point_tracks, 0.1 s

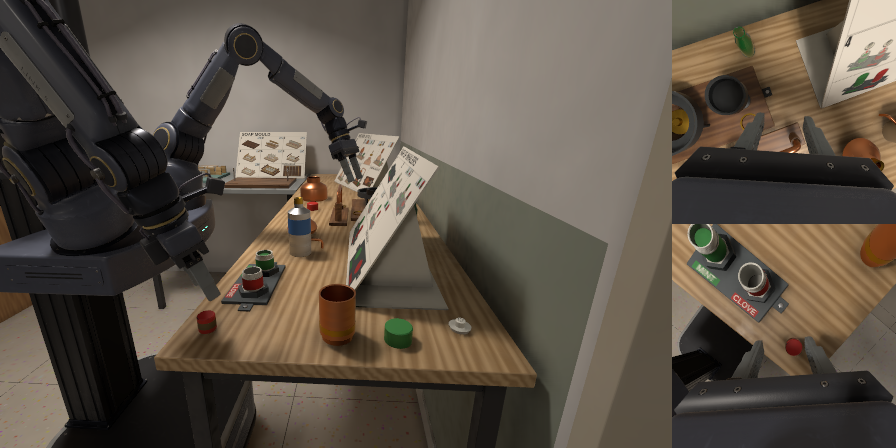R -220 101 546, 25 84 49, 65 23 -73, 56. L 61 -154 1070, 36 93 9, -48 26 -84, 53. Base. Camera 337, 0 -95 -30
0: (167.4, 223.2, 0.488)
1: (195.5, 275.2, 0.574)
2: (211.7, 292.1, 0.519)
10: (340.7, 141.0, 1.060)
11: (348.8, 177.5, 1.040)
12: (358.4, 174.3, 1.101)
base: (0.000, 0.000, 0.000)

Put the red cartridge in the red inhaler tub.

0: (154.9, 229.8, 0.468)
1: (185.6, 283.5, 0.553)
2: (200.1, 302.3, 0.496)
10: (340.7, 141.0, 1.060)
11: (348.9, 177.5, 1.040)
12: (358.5, 174.3, 1.101)
